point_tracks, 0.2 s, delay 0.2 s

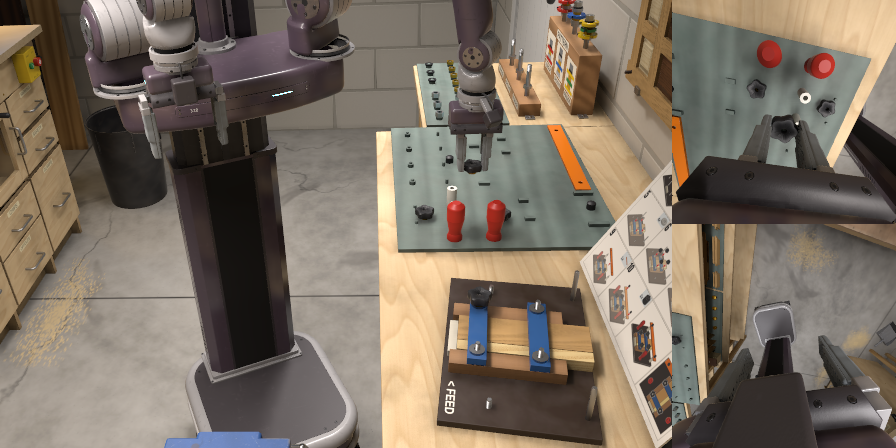R -229 -129 1084, 4 84 54, -92 24 -30, 94. L 265 -118 1348, 5 84 54, -100 3 5, 35. Base. Camera 1630, -4 -84 -54
0: (175.6, 66.5, 1.019)
1: (223.9, 133.0, 1.101)
2: (151.9, 148.0, 1.066)
10: (475.1, 104.5, 1.283)
11: (457.3, 162.5, 1.350)
12: (485.8, 161.6, 1.347)
base: (0.000, 0.000, 0.000)

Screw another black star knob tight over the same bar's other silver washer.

0: (176.1, 65.2, 1.021)
1: (224.3, 131.6, 1.103)
2: (152.5, 146.7, 1.068)
10: (475.0, 103.8, 1.285)
11: (459.9, 161.7, 1.351)
12: (483.1, 160.9, 1.349)
base: (0.012, -0.010, 0.007)
